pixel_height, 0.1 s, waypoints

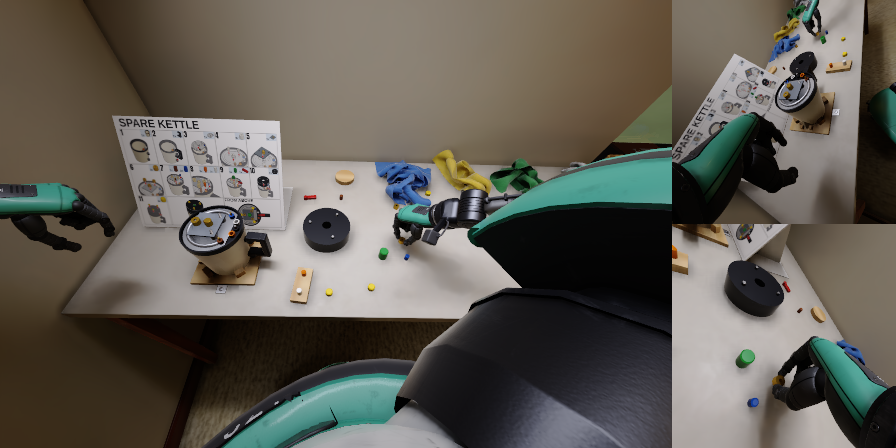R 201 529 386, 0 100 0, -65 0 76, 5, tips 15 31 124, 16 58 126, 6 44 67, -10 40 59, -21 40 53. L -447 370 257, -1 100 0, -75 0 -66, 22, tips 15 -21 124, 15 -73 125, 6 -43 74, -10 -40 66, -21 -39 60. Base. Head -32 48. Camera 568, 2 77 63, 100 -3 0

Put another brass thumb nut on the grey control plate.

R367218129500482500495t501511497i502489497m500501496r499501498l499501498 L089237198500500500501t500500500i500501500m500500500r500500499l500499499 B500500500 E503499
